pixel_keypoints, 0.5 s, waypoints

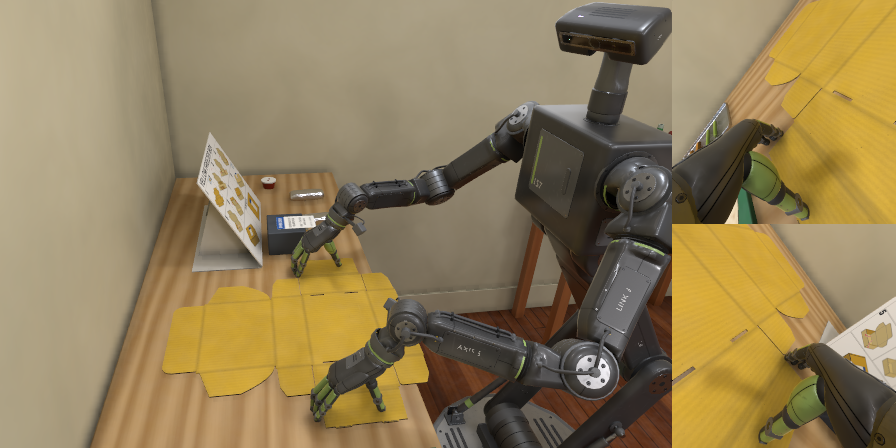R -49 121 1368, 1 82 58, -95 20 -26, 96, tips 15 -12 123, 21 106 124, 4 108 125, -13 107 122, -28 104 102. L 27 347 946, 4 93 37, 100 -3 -4, 96, tips 15 12 123, 21 -106 124, 4 -109 125, -13 -107 122, -28 -104 102. Base. Camera 1565, 2 -88 -47

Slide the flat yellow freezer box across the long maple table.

R506512504526557503486572503t500500500i500499500m501495500r500500500 L548693503579769503519772504i500501500m499506501 B500500500
